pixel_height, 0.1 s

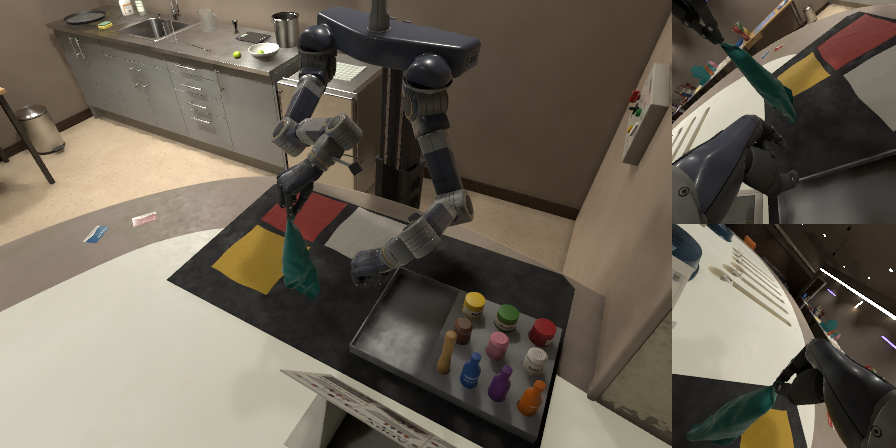R -138 668 780, -27 95 -12, -78 -29 -55, 0, tips 13 40 125, 17 50 125, 7 45 63, -10 43 56, -22 42 51. L 48 831 694, -2 100 0, 94 2 -35, 23, tips 15 -20 124, 15 -73 125, 6 -44 74, -10 -41 66, -21 -39 60. Base. Camera 989, -3 67 74, 100 4 0

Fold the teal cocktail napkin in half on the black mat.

R288214322498514498500t505524490i505478490m500500500r499500500l500500500 L367281158500500500499t500500500i500500500m499500500r500500500l500500500 B500500500
